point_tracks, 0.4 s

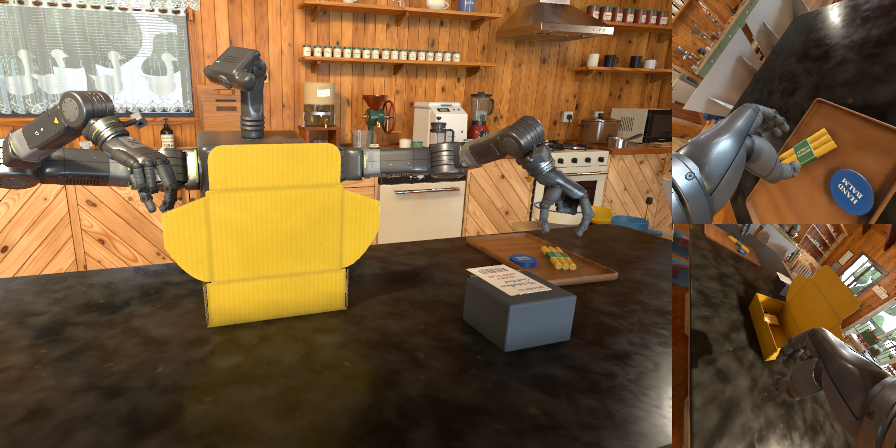R -337 -36 870, 15 97 20, 91 -6 -40, 21, tips 15 29 125, 24 64 125, 6 65 125, -10 40 66, -21 39 59. L 499 9 1010, -1 96 27, -98 -6 17, 50, tips 15 -14 124, 24 -80 125, 7 -79 125, -10 -40 66, -22 -39 60. Base. Camera 353, 1 -96 -27
0: (143.1, 140.4, 0.846)
1: (149.8, 204.6, 0.878)
2: (165.9, 203.0, 0.861)
3: (0.015, 0.029, 0.125)
4: (0.024, 0.064, 0.125)
5: (0.006, 0.065, 0.125)
6: (-0.010, 0.040, 0.066)
7: (-0.021, 0.039, 0.059)
10: (569.3, 173.1, 0.977)
11: (544.2, 226.1, 1.016)
12: (578.3, 228.1, 1.004)
13: (0.015, -0.014, 0.124)
14: (0.024, -0.080, 0.125)
15: (0.007, -0.079, 0.125)
16: (-0.010, -0.040, 0.066)
17: (-0.022, -0.039, 0.060)
base: (0.000, 0.000, 0.000)

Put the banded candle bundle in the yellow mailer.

0: (143.0, 140.4, 0.846)
1: (149.8, 204.6, 0.878)
2: (165.9, 203.0, 0.862)
3: (0.015, 0.029, 0.124)
5: (0.006, 0.064, 0.125)
10: (568.0, 185.4, 0.978)
11: (542.5, 237.8, 1.017)
12: (577.5, 239.9, 1.005)
13: (0.015, -0.013, 0.124)
14: (0.024, -0.081, 0.125)
15: (0.007, -0.080, 0.125)
16: (-0.010, -0.041, 0.066)
17: (-0.021, -0.040, 0.060)
